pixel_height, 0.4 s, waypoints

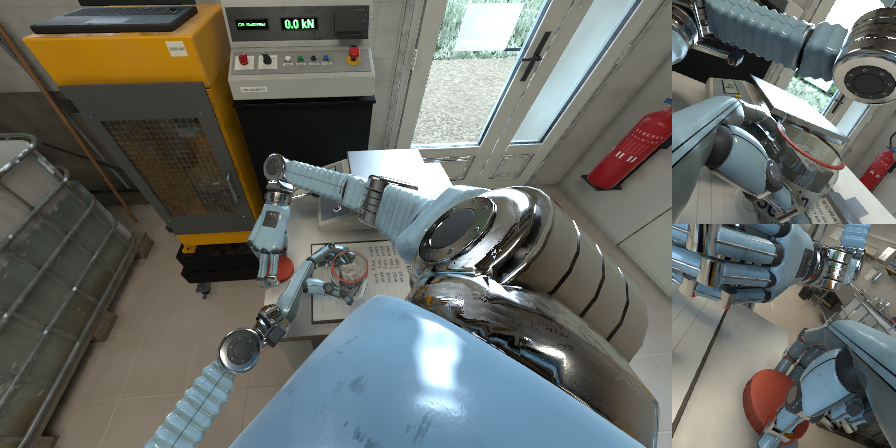R -147 565 336, 0 100 -4, -19 -3 -98, 74, tips 16 43 128, 25 134 127, 6 134 127, -10 65 58, -22 63 51. L 23 490 266, 94 34 -1, -5 10 -99, 79, tips 16 -40 128, 25 -136 128, 6 -135 128, -11 -132 123, -28 -134 107. Camera 583, 0 76 65, 100 0 0

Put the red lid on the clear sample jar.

R276253077500482500486t500504500i500498500m500497500r500501500l501499499 L346276093500500500485t502485501i498518501m500508500r500504500l500500500
